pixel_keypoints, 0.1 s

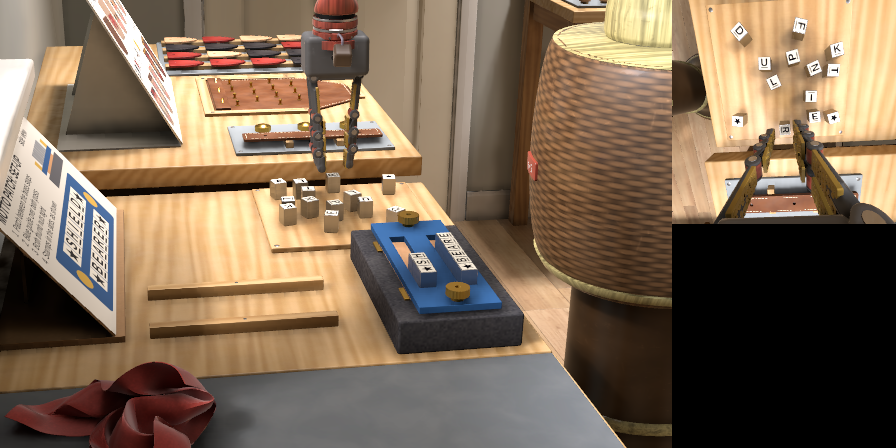R -3 -103 1648, -1 93 36, -99 5 -16, 29. Camera 555, 1 -93 -36

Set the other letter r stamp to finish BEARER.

R497277500
